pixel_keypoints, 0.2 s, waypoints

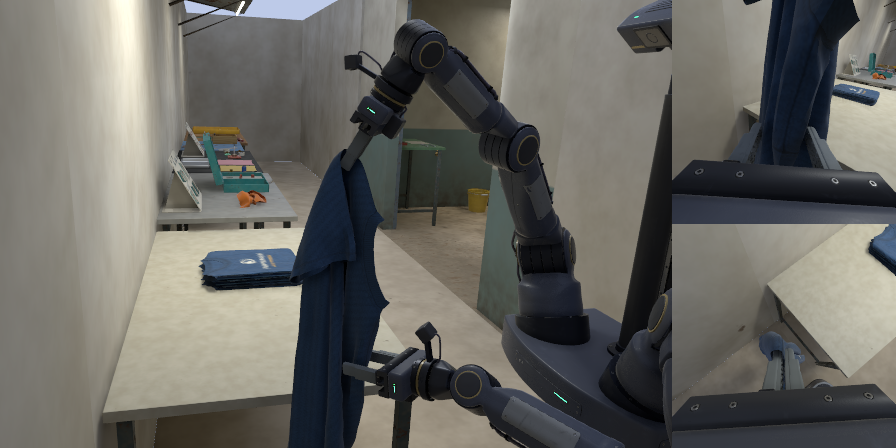R 22 -108 930, -50 77 39, 35 -23 91, 3. L 44 253 976, -80 -4 60, 60 -18 78, 56. Base. Camera 706, 4 -97 -26

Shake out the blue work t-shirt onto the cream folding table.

R548318500510406502514405497 L581725500 B500500500
